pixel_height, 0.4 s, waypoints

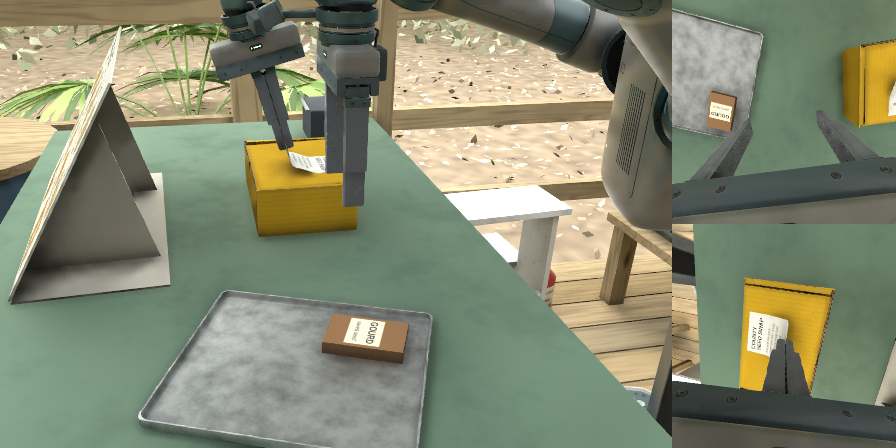R -76 315 984, 26 96 5, -95 26 -19, 0. L 13 292 759, 0 100 0, -19 0 98, 100. Base. Camera 434, 1 42 91, 100 -1 0

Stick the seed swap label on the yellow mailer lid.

R281147107500500501499 L343178142 B500500500
